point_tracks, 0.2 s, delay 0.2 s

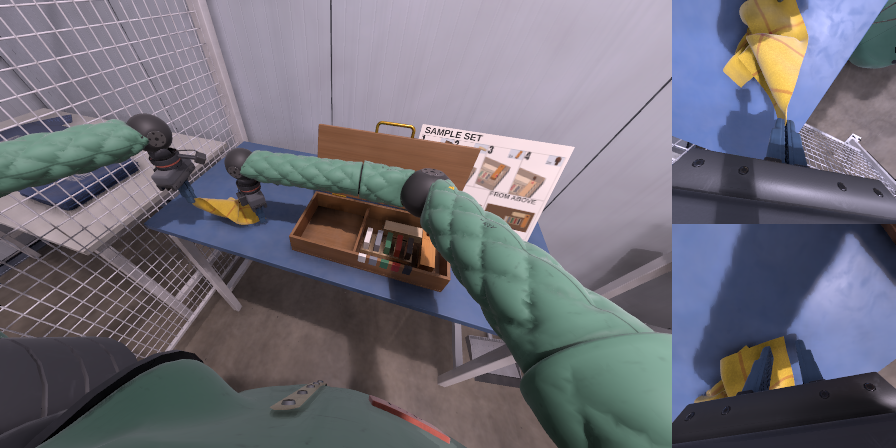R -266 -29 787, 0 67 74, 54 62 -56, 32. L -452 -81 699, 0 67 74, -6 74 -67, 2. Base. Head 12 48. Camera 589, 0 -67 -74
0: (249.7, 187.7, 0.698)
1: (256.8, 210.2, 0.802)
2: (262.0, 219.2, 0.772)
10: (169.1, 163.8, 0.610)
11: (188.5, 199.4, 0.692)
12: (191.9, 194.8, 0.706)
base: (0.000, 0.000, 0.000)
head: (0.202, 0.830)

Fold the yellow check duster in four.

0: (250.9, 191.3, 0.707)
1: (257.8, 213.0, 0.811)
2: (263.0, 222.0, 0.782)
10: (168.9, 163.9, 0.609)
11: (188.5, 199.2, 0.692)
12: (191.6, 195.0, 0.705)
